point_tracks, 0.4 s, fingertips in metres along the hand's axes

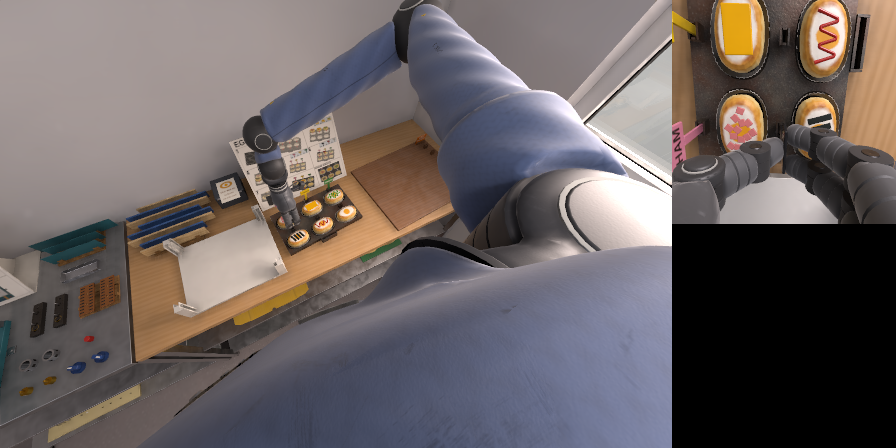R -173 -16 886, 3 56 83, 50 71 -50, 0, tips 0 -11 177, 15 10 178, -15 11 178. Base. Head -31 60. Camera 863, 0 -49 -87
0: (281.9, 198.0, 0.787)
1: (287.8, 216.8, 0.891)
2: (289.9, 220.5, 0.881)
3 thumb: (0.000, -0.011, 0.177)
4 index: (0.015, 0.010, 0.178)
5 middle: (-0.015, 0.011, 0.178)
base: (0.000, 0.000, 0.000)
head: (-0.535, 1.049)

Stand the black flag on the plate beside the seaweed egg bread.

0: (281.9, 198.0, 0.786)
1: (287.6, 216.5, 0.892)
2: (290.1, 220.9, 0.880)
3 thumb: (0.000, -0.014, 0.177)
4 index: (0.015, 0.014, 0.178)
5 middle: (-0.015, 0.014, 0.178)
